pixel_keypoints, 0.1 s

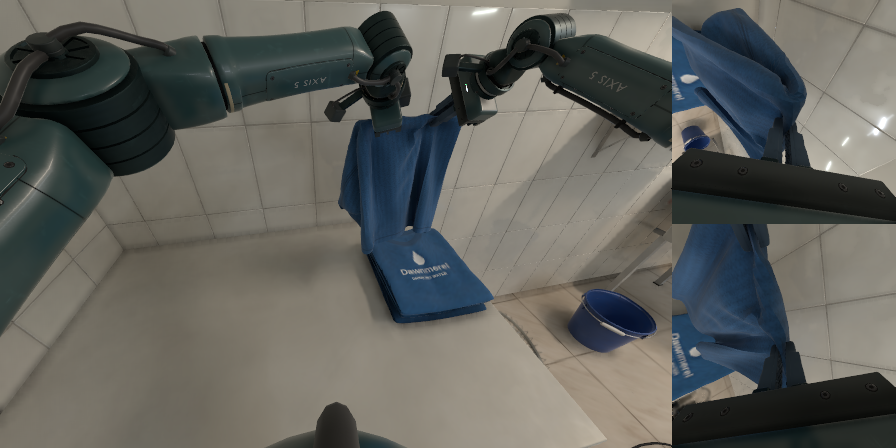R 223 -237 538, -32 10 94, -18 -98 4, 7. L 99 -214 508, 20 2 98, -17 -98 5, 6. Base. Head 0 36. Camera 1403, 0 -81 -59

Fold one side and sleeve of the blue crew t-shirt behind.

R645288497599352498596329498 L545300497544341498547354498 B500500497 E501500
